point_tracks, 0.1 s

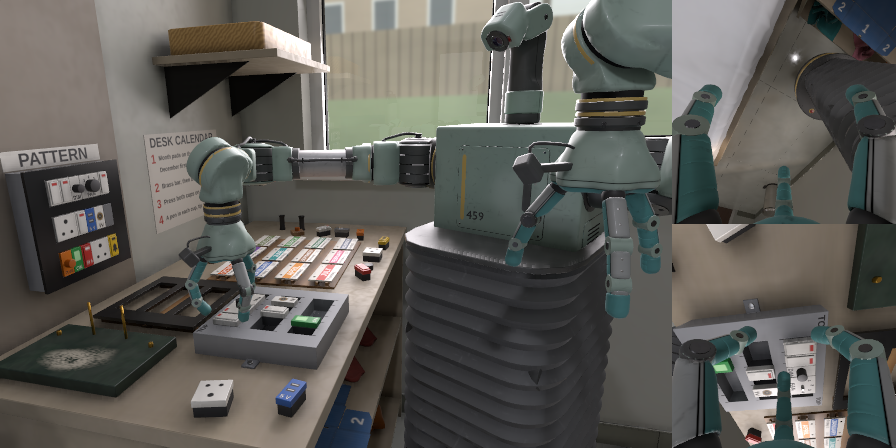R -179 139 748, 3 97 25, -61 -18 77, 70, tips 0 -43 147, 37 21 146, -37 22 147. L 273 50 465, 3 97 24, -71 -15 69, 142, tips 0 82 147, 71 -41 147, -71 -41 147. Base. Camera 398, -3 -97 -24
0: (224.3, 236.9, 0.718)
1: (242.6, 312.5, 0.713)
2: (220.3, 295.7, 0.783)
3: (0.000, -0.043, 0.147)
4: (0.037, 0.021, 0.146)
5: (-0.037, 0.022, 0.147)
10: (603.0, 157.3, 0.436)
11: (514.2, 254.8, 0.521)
12: (685.2, 289.4, 0.409)
13: (0.000, 0.082, 0.147)
14: (0.071, -0.041, 0.147)
15: (-0.071, -0.041, 0.147)
base: (0.000, 0.000, 0.000)

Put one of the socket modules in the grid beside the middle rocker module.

0: (216.5, 251.5, 0.656)
1: (245.6, 330.3, 0.663)
2: (203.5, 318.1, 0.708)
4: (0.038, 0.021, 0.146)
5: (-0.038, 0.021, 0.146)
10: (603.4, 157.5, 0.435)
11: (514.5, 254.9, 0.521)
12: (685.6, 289.6, 0.409)
